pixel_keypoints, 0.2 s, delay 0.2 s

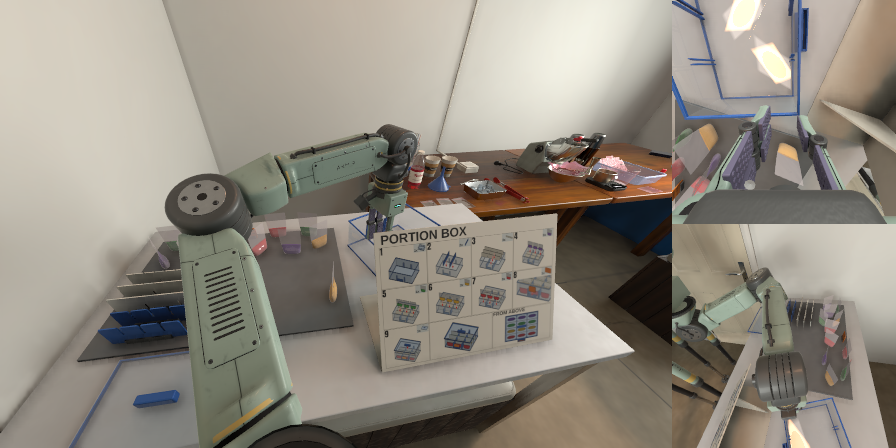R 119 34 608, -1 81 59, 47 53 -71, 34. Base. Camera 542, 0 -80 -60

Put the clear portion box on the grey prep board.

R581447562565496554579511559 B500500500
